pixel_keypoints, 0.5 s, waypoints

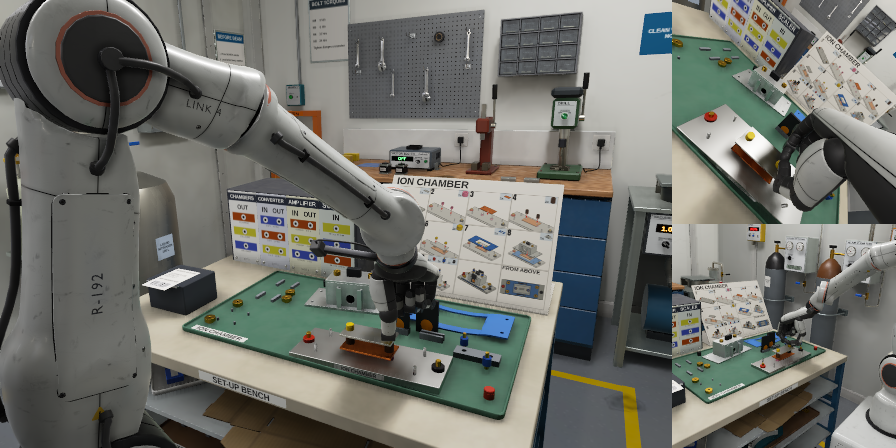R 101 201 850, 4 96 28, 27 -28 92, 0, tips 25 57 152, 28 72 153, 9 62 93, -14 58 82, -30 58 75. Base. Camera 491, -3 -96 -27

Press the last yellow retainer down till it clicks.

R555572501553668498556658504t501509498i501492498m500502496r499502497l500501498 B500500500
